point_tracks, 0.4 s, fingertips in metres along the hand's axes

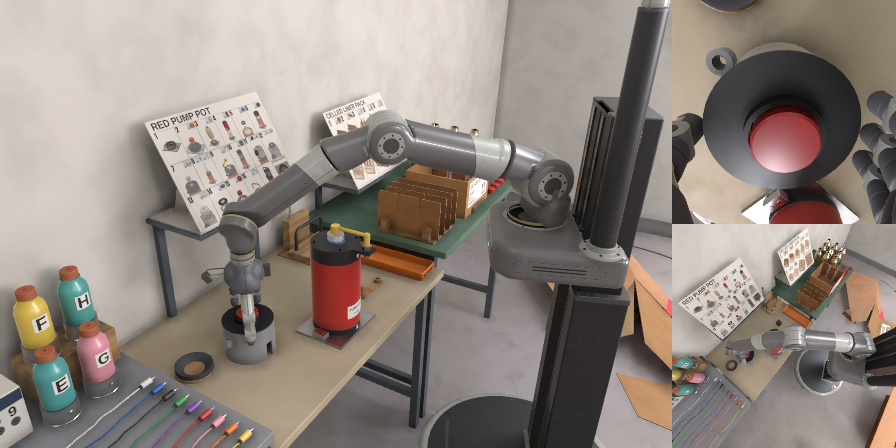R -228 238 1439, -1 87 49, -21 -48 85, 139, tips 0 -82 176, 30 79 179, 0 80 178, -30 79 178. Base. Camera 930, -1 -91 -42
0: (243.5, 276.8, 1.380)
1: (249.5, 334.9, 1.371)
2: (244.6, 296.8, 1.506)
3 thumb: (0.000, -0.082, 0.176)
4 index: (0.030, 0.079, 0.179)
5 middle: (0.000, 0.080, 0.178)
6 ring: (-0.030, 0.079, 0.178)
base: (0.000, 0.000, 0.000)

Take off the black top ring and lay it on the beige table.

0: (242.7, 274.3, 1.383)
1: (249.1, 332.5, 1.367)
2: (244.0, 297.2, 1.506)
4 index: (0.030, 0.078, 0.179)
